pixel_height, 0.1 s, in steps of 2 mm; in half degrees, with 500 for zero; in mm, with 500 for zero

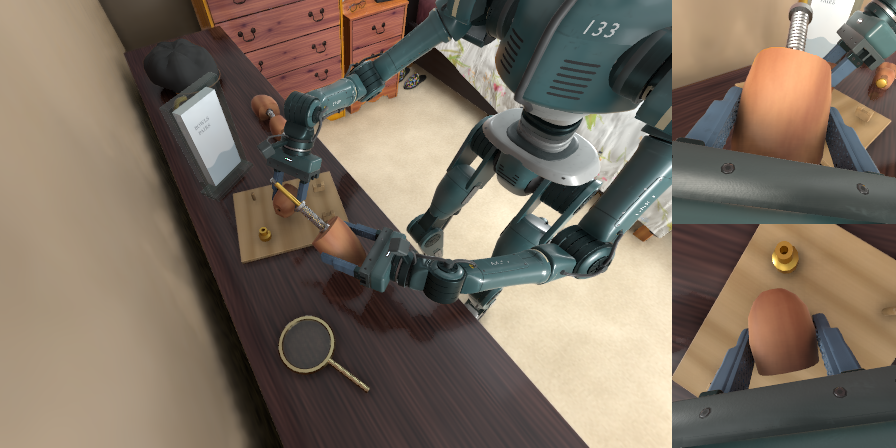R -140 584 500, -26 88 -40, -86 -2 50, 53. L -21 547 357, -88 9 47, 47 4 88, 75. Camera 1520, -4 81 59, 100 5 0

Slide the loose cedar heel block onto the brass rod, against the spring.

R291185491515511504492 L336241489501497499488
